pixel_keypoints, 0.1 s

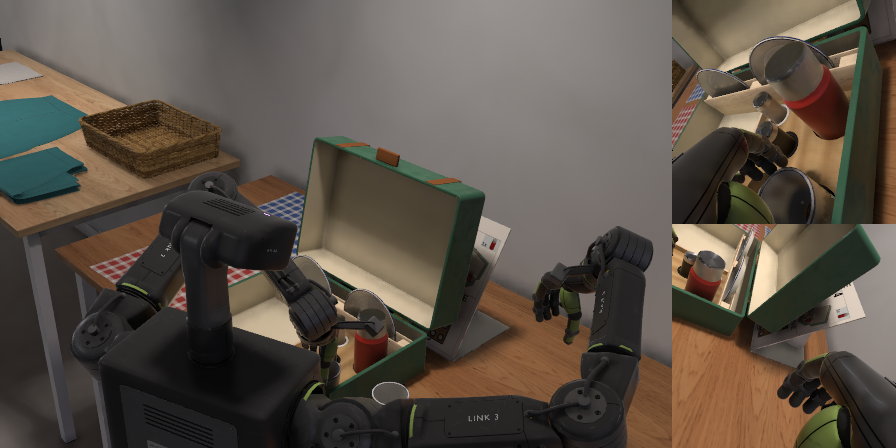R 375 173 1371, -2 89 46, -39 -43 81, 56, tips 15 11 124, 21 82 125, 4 82 126, -13 83 122, -28 84 109. L -20 271 1492, -4 88 48, -10 47 -88, 76, tips 15 -1 125, 21 -92 126, 4 -92 126, -13 -93 122, -28 -93 108. Base. Camera 1021, 1 -89 -46

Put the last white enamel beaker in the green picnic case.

R727559500729666501704633498t500500500m500500500r500500500l500500500 L494621491487728489495677493t500504500i500497500m500496500r500496500l500497499 B500500500
